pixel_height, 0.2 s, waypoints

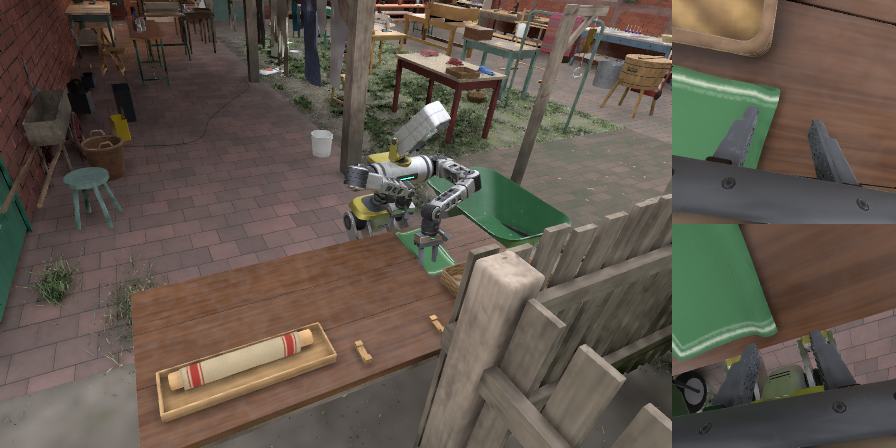R 323 1013 1546, -6 98 20, -95 1 -31, 50. L 418 1013 1291, 7 98 -19, -93 -1 -38, 51. Base. Camera 1079, 3 55 83, 100 -5 0

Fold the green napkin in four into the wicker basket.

R397222078500514500500 L428255078502487504500 B500500500
